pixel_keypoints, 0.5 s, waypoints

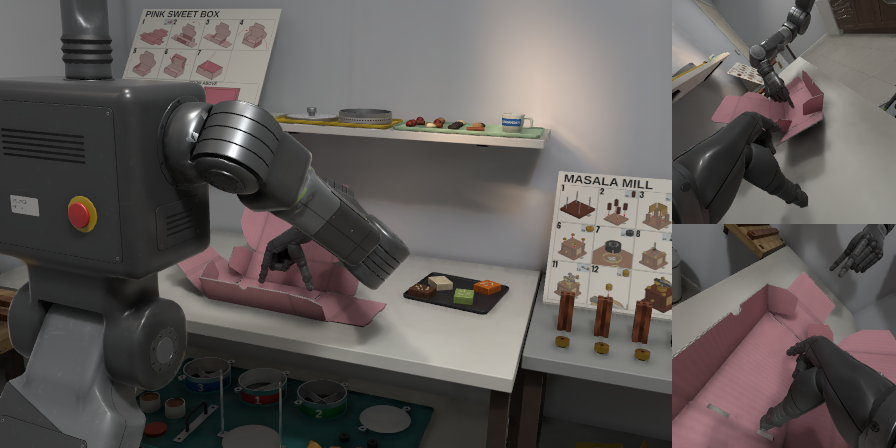R -110 125 1457, 1 96 29, -92 -11 37, 71, tips 16 -12 123, 15 105 124, 6 44 74, -10 40 66, -21 39 59. L -408 -14 1547, 18 97 19, -93 10 36, 71, tips 15 13 123, 15 -104 124, 6 -43 74, -10 -40 66, -21 -39 60. Base. Camera 536, 2 -97 -26

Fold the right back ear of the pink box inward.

R449457485463540489437534482t500522501i500485501m500500500r500500499l500500499 L334408468328488473362484470t500500500i501498500m500500500r500500500l501500499 B500500500
